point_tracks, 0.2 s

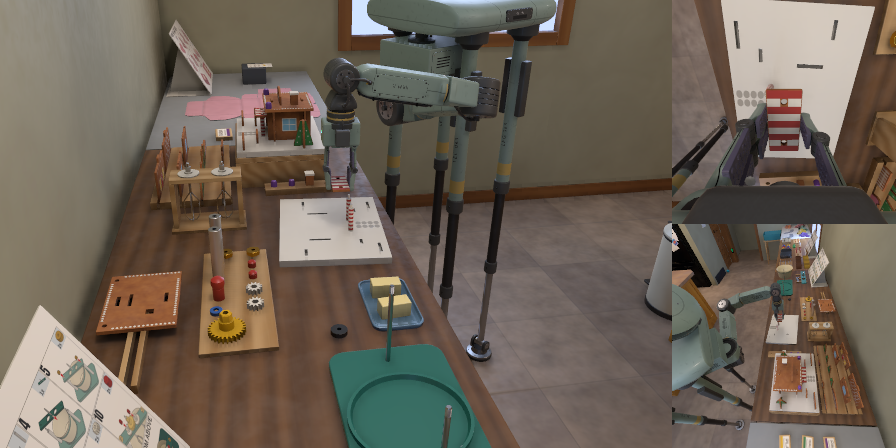R 8 -101 1415, -2 90 44, -99 4 -11, 38. Base. Camera 678, 1 -89 -45
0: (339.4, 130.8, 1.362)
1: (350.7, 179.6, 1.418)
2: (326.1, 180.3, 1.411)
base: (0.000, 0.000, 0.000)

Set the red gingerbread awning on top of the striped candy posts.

0: (348.9, 138.8, 1.376)
1: (358.4, 186.8, 1.431)
2: (337.7, 187.4, 1.427)
